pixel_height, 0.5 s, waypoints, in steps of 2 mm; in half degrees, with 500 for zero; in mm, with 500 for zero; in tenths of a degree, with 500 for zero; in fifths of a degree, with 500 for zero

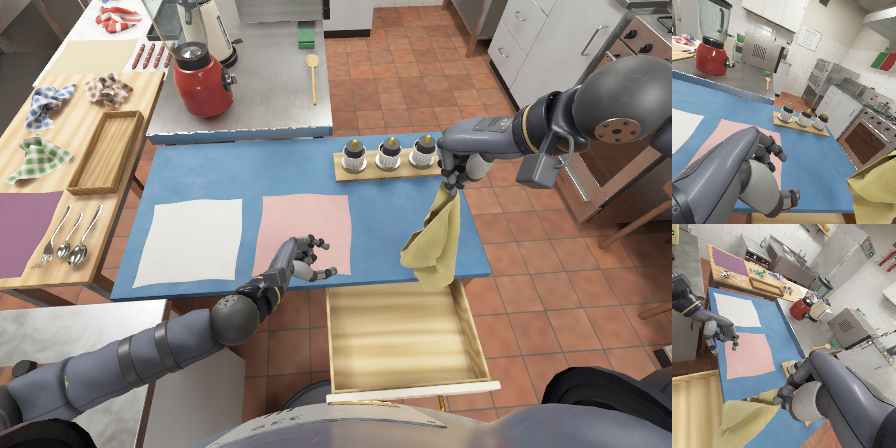R 171 378 304, 0 100 0, -73 0 69, 0, tips 7 45 123, 19 39 121, 6 45 62, -10 43 56, -22 41 51. L -18 579 282, 81 54 24, 28 0 -96, 25, tips 15 -19 124, 16 -74 125, 6 -43 74, -10 -40 66, -22 -39 59. Base. Head -5 58. Camera 1610, 0 85 53, 100 0 0

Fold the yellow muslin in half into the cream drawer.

R446177621500500500500t509510497i500497498m500500500r500500500l501500500 L328255516502493495501t500500500i500500500m500500500r500500500l500500499 B500500500
